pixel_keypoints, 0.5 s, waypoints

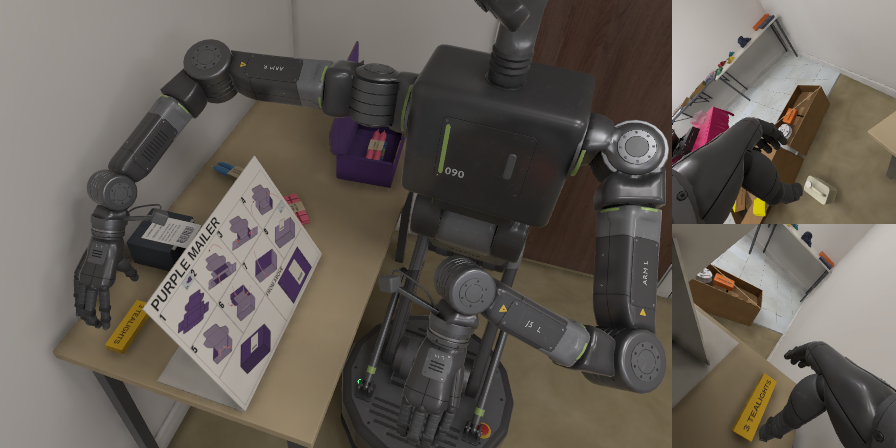R -427 148 1068, -1 70 71, -26 69 -68, 96, tips 15 -12 123, 21 106 124, 4 106 126, -13 107 122, -28 105 102. L 122 286 836, -1 70 71, 39 -65 65, 61, tips 15 -8 125, 21 -84 126, 4 -85 125, -13 -85 122, -28 -87 109. Base. Camera 1769, 1 -70 -71

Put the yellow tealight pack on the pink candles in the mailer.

R273565543306590537274655541t500500501i500500500m500500500r500500500l500499501 L587715500585743498570808502t500500500i500500500m500500500r500500500l500500500 B500500500
